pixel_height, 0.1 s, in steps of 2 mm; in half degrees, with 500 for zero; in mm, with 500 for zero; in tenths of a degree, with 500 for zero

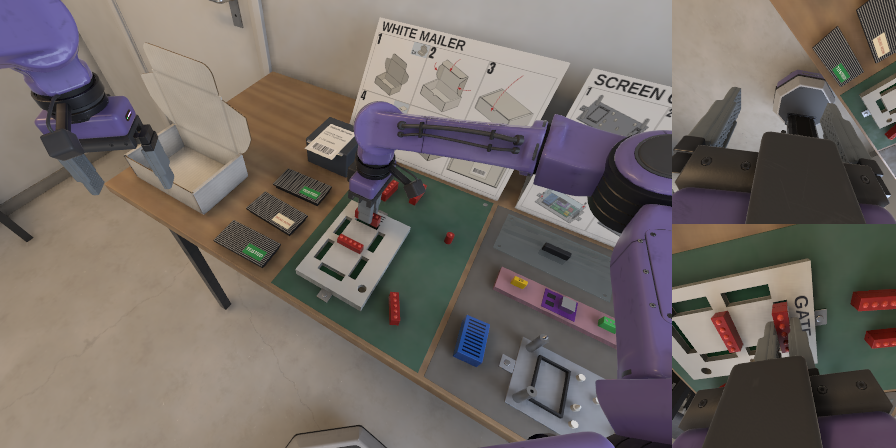R 68 524 439, 0 100 0, 54 0 84, 15. L -309 347 355, 0 100 0, 99 0 12, 94. Base. Camera 1395, 0 79 62, 100 0 0

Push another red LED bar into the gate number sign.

R368213434500500500485 B500500500
